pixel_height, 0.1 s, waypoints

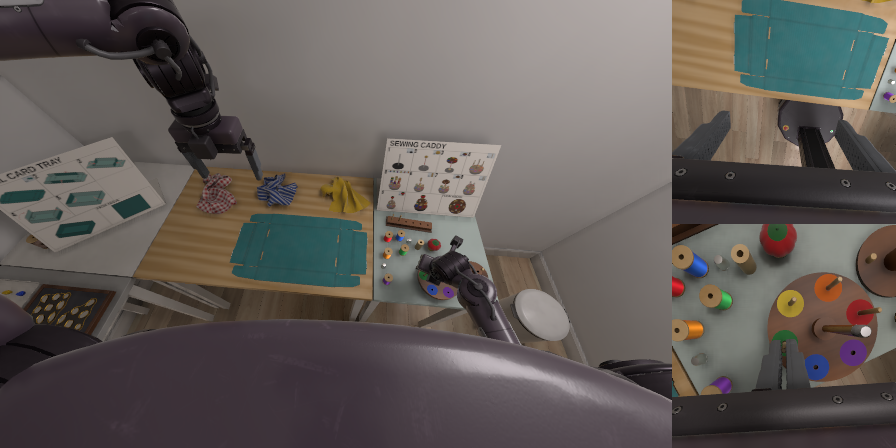R 314 720 259, 16 94 30, 89 0 -46, 4. L -229 358 351, 0 100 0, 100 0 -5, 110. Base. Camera 821, 0 85 52, 100 0 0

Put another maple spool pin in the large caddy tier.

R428270090500500500496 L230171463 B500500500
